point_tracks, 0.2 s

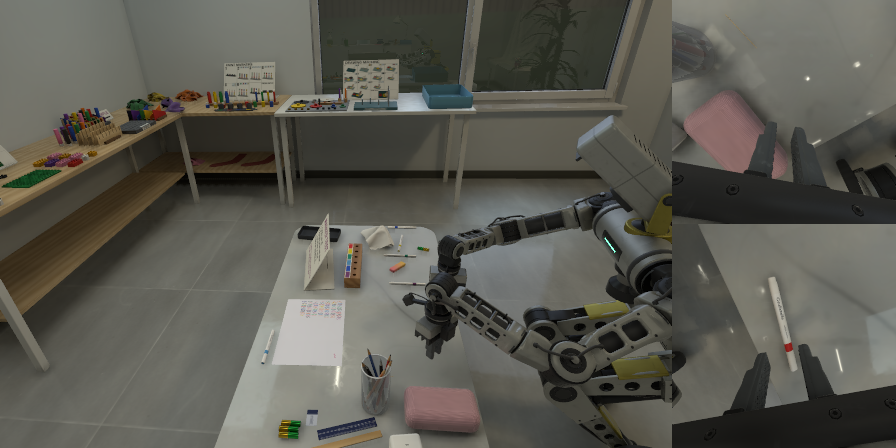R 358 252 1273, 4 87 49, -98 -7 19, 33. L 257 335 1015, 4 87 49, 80 -32 52, 18. Base. Camera 919, -4 -87 -49
0: (447.2, 269.8, 1.215)
1: (451.8, 300.2, 1.268)
2: (435.2, 298.5, 1.278)
10: (437.0, 315.6, 0.956)
11: (437.4, 346.5, 1.025)
12: (427.9, 353.6, 1.005)
base: (0.000, 0.000, 0.000)

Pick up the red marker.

0: (445.8, 276.2, 1.225)
1: (450.3, 306.1, 1.279)
2: (434.0, 304.4, 1.289)
10: (437.0, 315.7, 0.957)
11: (437.4, 346.6, 1.025)
12: (427.9, 353.6, 1.005)
